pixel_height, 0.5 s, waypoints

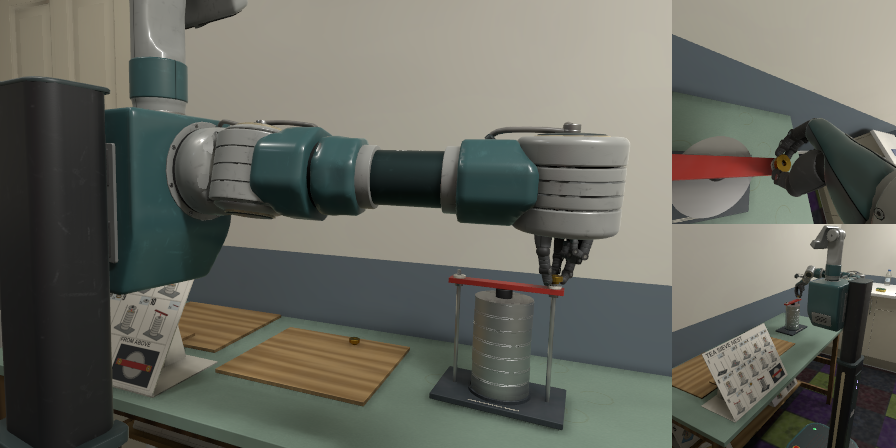R 394 167 825, 0 100 2, 82 -1 57, 18, tips 15 30 125, 23 61 125, 6 64 125, -10 42 57, -22 41 51. Base. Camera 416, 0 10 100, 100 -2 0

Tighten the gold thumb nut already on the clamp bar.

R554277246499628502485t502515496i499495498m500492497r499501499l501500500 B500500500
